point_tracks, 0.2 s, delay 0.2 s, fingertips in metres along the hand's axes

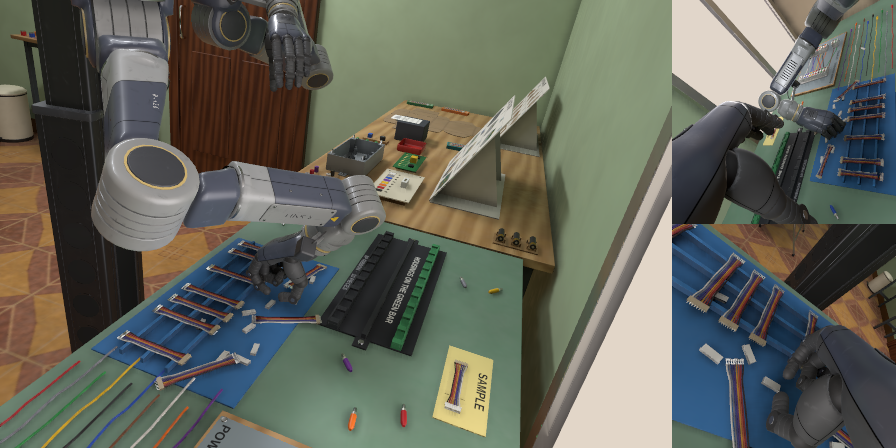R -104 126 804, -14 88 44, -89 -31 33, 7, tips 18 31 107, 18 62 108, 6 44 74, -10 41 66, -21 39 60. L -112 -272 915, -6 98 20, -27 -21 94, 96, tips 15 12 123, 21 -106 124, 4 -106 125, -13 -107 122, -28 -104 102. Base. Camera 490, 12 -89 -44
0: (279.9, 235.6, 0.751)
1: (280.4, 300.0, 0.800)
2: (266.9, 294.4, 0.809)
3 thumb: (0.018, 0.031, 0.107)
4 index: (0.018, 0.062, 0.108)
5 middle: (0.006, 0.044, 0.074)
6 ring: (-0.010, 0.041, 0.066)
7 little: (-0.021, 0.039, 0.060)
10: (279.2, 16.5, 0.891)
11: (272.8, 84.5, 0.970)
12: (282.1, 80.3, 0.861)
13 thumb: (0.015, 0.012, 0.123)
14 index: (0.021, -0.106, 0.124)
15 middle: (0.004, -0.106, 0.125)
16 ring: (-0.013, -0.107, 0.122)
17 little: (-0.028, -0.104, 0.102)
base: (0.000, 0.000, 0.000)

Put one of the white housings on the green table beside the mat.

0: (274.8, 246.0, 0.754)
1: (275.7, 309.5, 0.803)
2: (262.1, 303.8, 0.812)
4 index: (0.018, 0.063, 0.108)
5 middle: (0.006, 0.043, 0.074)
10: (278.9, 16.4, 0.891)
11: (272.6, 84.4, 0.969)
12: (281.8, 80.2, 0.860)
